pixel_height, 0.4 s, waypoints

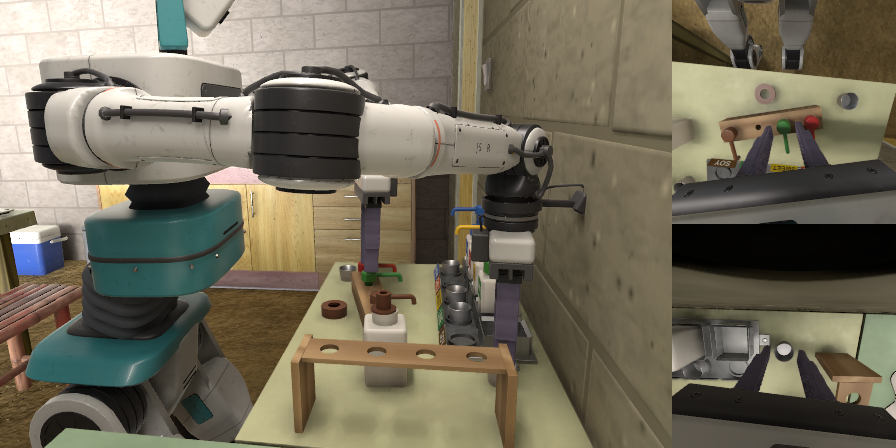R 209 312 582, 0 100 0, -28 0 -96, 50. L 53 273 857, -4 100 0, -7 0 100, 42. Base. Camera 359, -1 23 97, 100 3 0

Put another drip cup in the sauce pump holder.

R500365024500500500500 L368260087500500500500 B500500500
